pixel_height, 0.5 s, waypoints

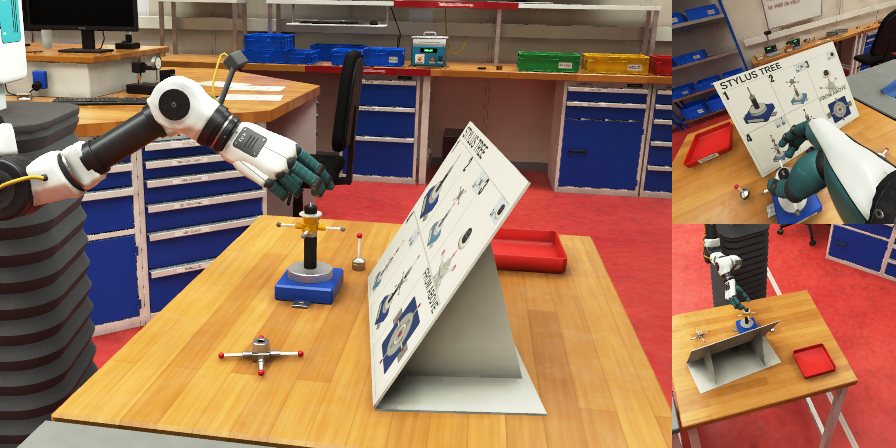R -36 261 1132, 54 67 51, 68 0 -73, 43, tips 15 16 125, 23 80 127, 5 68 121, -10 40 66, -21 39 60. Base. Camera 437, 0 28 96, 100 -2 0

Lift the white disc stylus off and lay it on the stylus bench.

R307182176500500500528t500472498i493525497m501476453r500500499l500500500 B500500500
